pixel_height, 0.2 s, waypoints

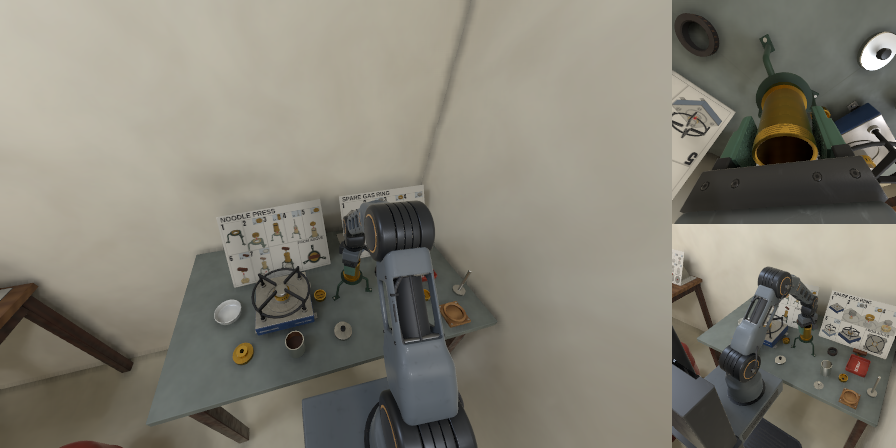R 61 649 549, 0 100 -1, -32 -1 -95, 64. Base. Camera 803, 0 64 77, 100 0 0

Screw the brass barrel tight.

R351264154500446500500 B500500500
